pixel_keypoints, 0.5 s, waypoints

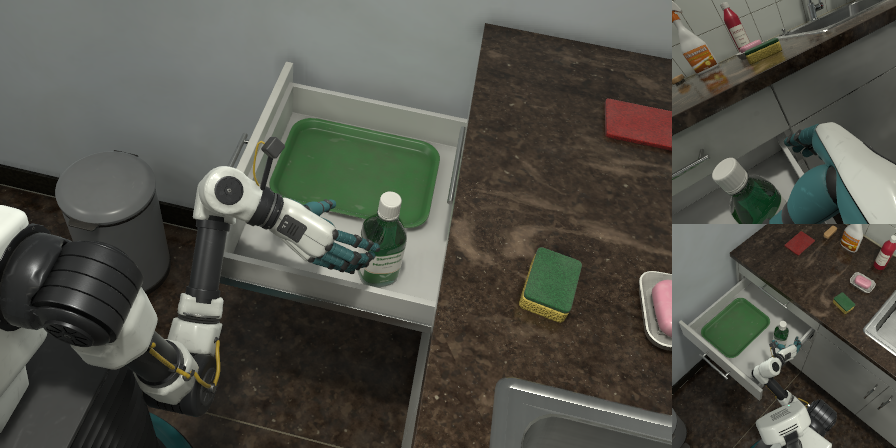R 24 5 1148, 65 -1 76, 58 65 -49, 96, tips 15 -12 123, 21 106 124, 4 106 125, -13 107 122, -28 104 102. Camera 1710, 7 -63 -77

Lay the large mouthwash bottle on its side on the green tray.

R464518515493482513533549514t500500500i500500500m500500500r500500500l500500500
